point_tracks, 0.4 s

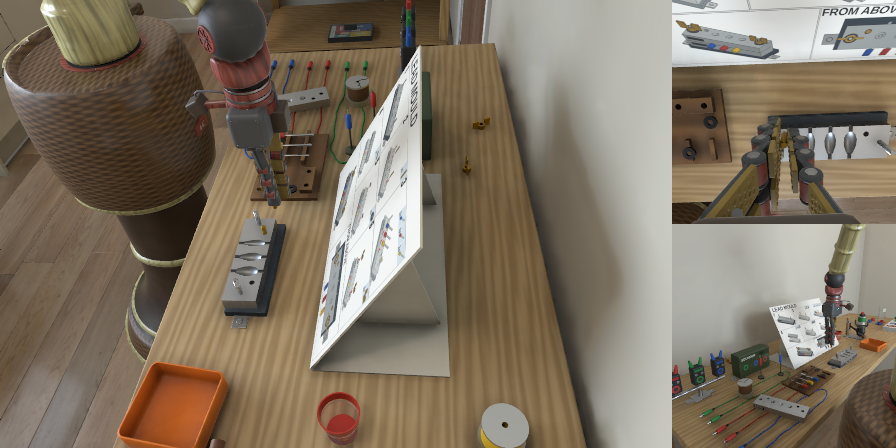R -99 -51 851, 10 69 72, -10 73 -68, 6. Camera 672, -10 -70 -71
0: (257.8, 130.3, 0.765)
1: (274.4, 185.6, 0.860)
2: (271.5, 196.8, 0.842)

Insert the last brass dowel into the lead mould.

0: (230.3, 189.4, 0.708)
1: (250.9, 243.4, 0.801)
2: (248.1, 253.6, 0.787)
